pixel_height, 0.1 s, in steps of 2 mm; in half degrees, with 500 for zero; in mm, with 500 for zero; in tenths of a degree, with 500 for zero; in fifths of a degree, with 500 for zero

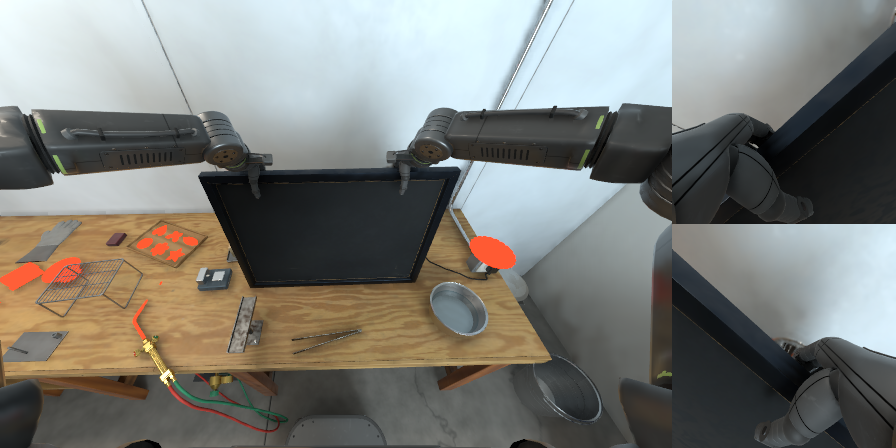R 169 352 495, 0 100 3, -4 -3 100, 51, tips 13 7 105, 18 71 106, 3 70 106, -11 70 102, -23 69 92. L -201 354 482, -1 100 2, 4 2 -100, 50, tips 13 -8 105, 18 -71 106, 4 -69 105, -11 -70 102, -23 -70 92. Base. Head 0 46. Camera 1595, 0 72 70, 100 0 0

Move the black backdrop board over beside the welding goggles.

R398181621500500500492t500504500i500496500m500494500r500495500l500495500 L259185621500500500492t500496500i500504500m500505500r500505500l500505500 B500500500 E499500
